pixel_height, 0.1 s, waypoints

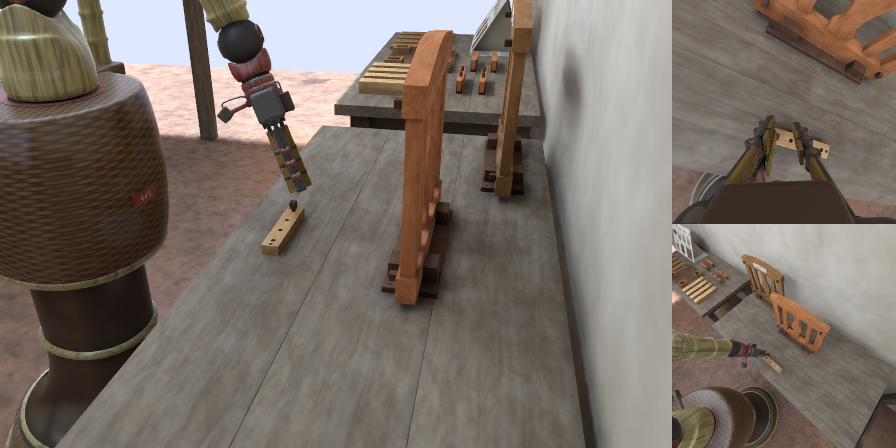R -82 468 1052, 35 90 -27, 11 -33 -94, 27. Base. Camera 553, -1 47 88, 100 2 0

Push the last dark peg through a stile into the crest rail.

R293181082519520498497 B500499500
